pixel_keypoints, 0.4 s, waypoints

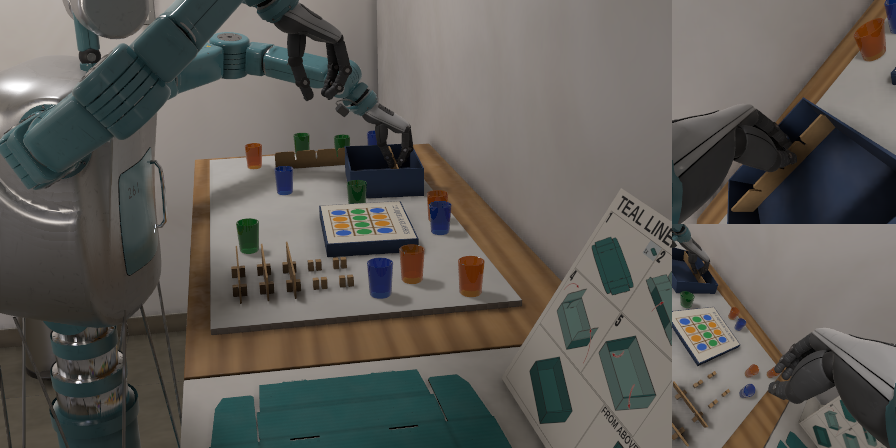R -28 -206 1321, 4 94 34, 93 -16 33, 14, tips 15 32 125, 21 61 125, 4 61 125. L 133 -141 1957, 8 93 36, -100 5 8, 0, tips 15 -41 125, 21 -55 125, 4 -53 125. Base. Camera 613, -3 -94 -34

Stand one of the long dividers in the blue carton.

R477179500472300501490296500t500500500i500500500m500499500 L554338502553415502561415502t500488496i499508497m500506497
